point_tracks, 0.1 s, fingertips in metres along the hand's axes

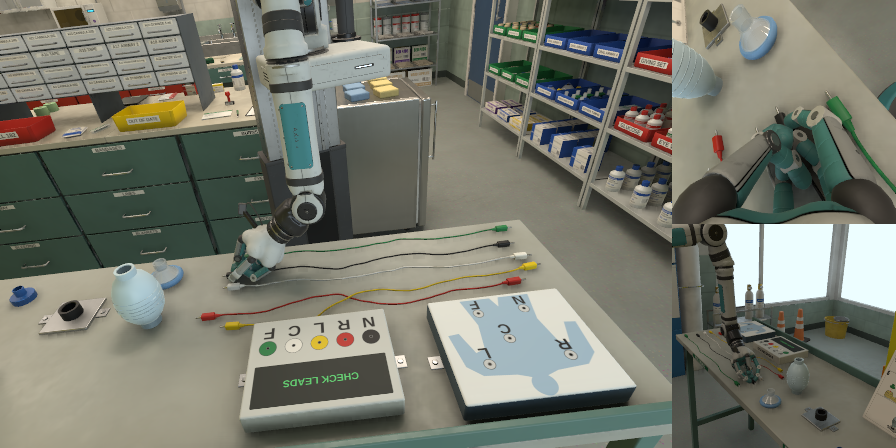R -233 114 844, -70 62 35, 71 57 42, 18, tips 0 30 94, 11 -2 143, -2 -7 127, 7 -11 110, -12 -2 143. Base. Camera 1381, -10 -83 -54
0: (267.2, 240.9, 0.802)
1: (227.3, 268.2, 0.836)
2: (240.8, 276.6, 0.852)
3 thumb: (0.000, 0.030, 0.094)
4 index: (0.011, -0.002, 0.143)
5 middle: (-0.002, -0.007, 0.127)
6 ring: (0.007, -0.011, 0.110)
7 little: (-0.012, -0.002, 0.143)
base: (0.000, 0.000, 0.000)

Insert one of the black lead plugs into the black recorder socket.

0: (266.1, 236.1, 0.793)
1: (226.0, 264.3, 0.828)
2: (243.9, 274.5, 0.847)
3 thumb: (0.000, 0.028, 0.100)
4 index: (-0.005, -0.001, 0.132)
5 middle: (-0.010, -0.015, 0.115)
6 ring: (0.012, -0.017, 0.096)
7 little: (0.005, -0.001, 0.132)
